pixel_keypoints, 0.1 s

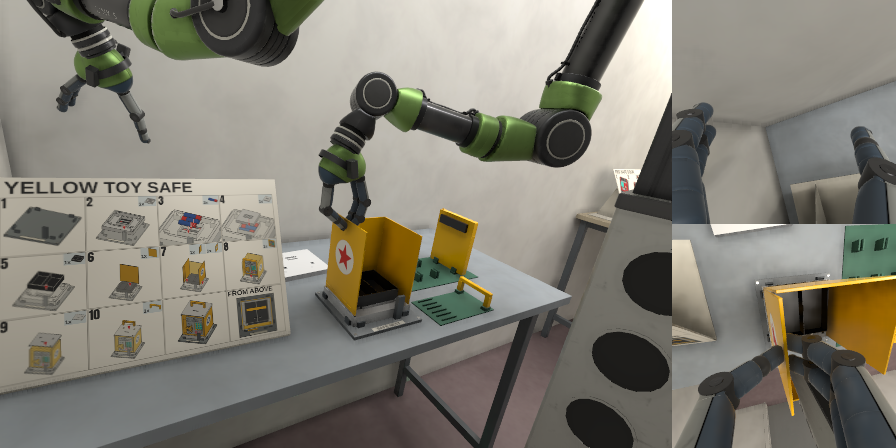R 20 -3 669, 8 90 42, 88 -26 40, 0, tips 0 -7 144, 12 7 146, -12 7 146. L -459 -209 681, -44 57 70, 89 39 25, 126, tips 0 75 145, 12 -74 147, -12 -74 147. Base. Camera 410, 11 -94 -32

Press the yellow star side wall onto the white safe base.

R504413504t500527483i500476486m500476486 L269264500308368500232318500 B500500500
